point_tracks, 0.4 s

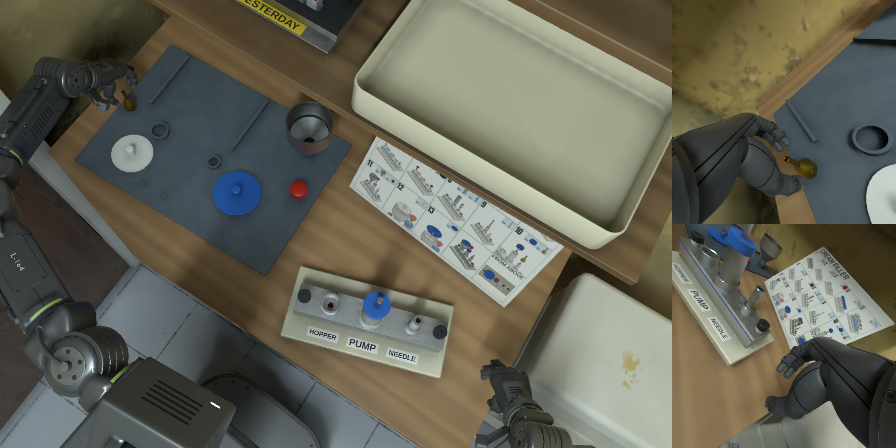R 277 298 1102, -5 33 94, -4 -94 33, 33, tips 13 17 104, 20 62 105, 5 62 105, -8 34 55, -18 32 50. L -464 -287 1334, -5 34 94, -49 81 -32, 40, tips 12 -13 105, 20 -65 106, 6 -66 106, -9 -34 56, -17 -33 50. Base. Camera 1251, 5 -33 -94
0: (510.4, 382.4, 0.989)
1: (490.9, 403.4, 1.093)
2: (487.2, 373.3, 1.111)
3: (0.013, 0.017, 0.104)
4: (0.020, 0.062, 0.105)
5: (0.005, 0.062, 0.105)
6: (-0.008, 0.034, 0.055)
7: (-0.018, 0.032, 0.050)
10: (105.5, 58.9, 1.221)
11: (113.8, 101.6, 1.324)
12: (130.4, 81.1, 1.343)
13: (0.012, -0.013, 0.105)
14: (0.020, -0.065, 0.106)
15: (0.006, -0.066, 0.106)
16: (-0.009, -0.034, 0.056)
17: (-0.017, -0.033, 0.050)
base: (0.000, 0.000, 0.000)

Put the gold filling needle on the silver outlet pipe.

0: (510.6, 382.5, 0.989)
1: (491.0, 403.6, 1.093)
2: (487.3, 373.3, 1.111)
3: (0.014, 0.016, 0.104)
5: (0.006, 0.062, 0.105)
7: (-0.017, 0.032, 0.050)
10: (105.8, 59.8, 1.225)
11: (113.9, 102.3, 1.328)
12: (130.4, 81.8, 1.348)
16: (-0.009, -0.034, 0.055)
